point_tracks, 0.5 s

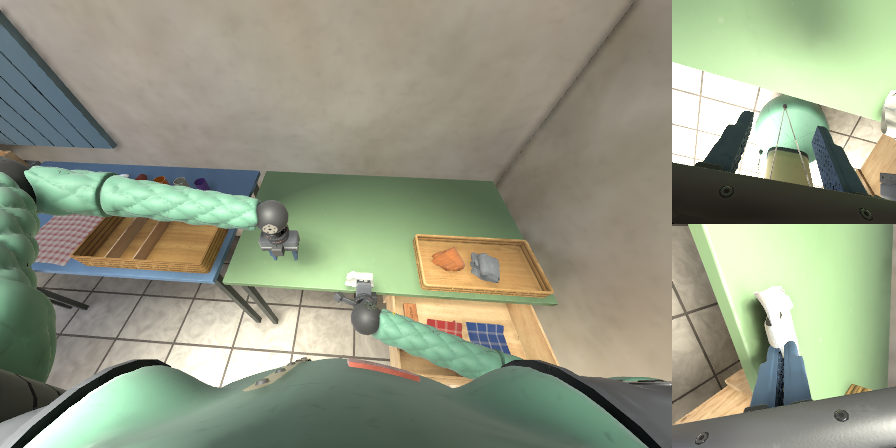R 95 231 848, 4 -19 98, 3 -98 -19, 3. L -170 109 756, 0 61 79, 100 1 0, 58. Base. Head 0 52. Camera 1666, 0 -61 -79
0: (362.6, 300.9, 0.730)
1: (359.8, 286.9, 0.850)
2: (360.2, 281.3, 0.846)
10: (277.4, 235.0, 0.662)
11: (296.1, 255.4, 0.756)
12: (273.0, 255.3, 0.757)
base: (0.000, 0.000, 0.000)
head: (0.001, 0.908)

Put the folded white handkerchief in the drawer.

0: (363.6, 285.1, 0.716)
1: (360.4, 281.6, 0.835)
2: (360.6, 275.8, 0.836)
10: (277.4, 234.9, 0.662)
11: (296.2, 255.3, 0.756)
12: (273.1, 255.1, 0.757)
head: (0.003, 0.908)
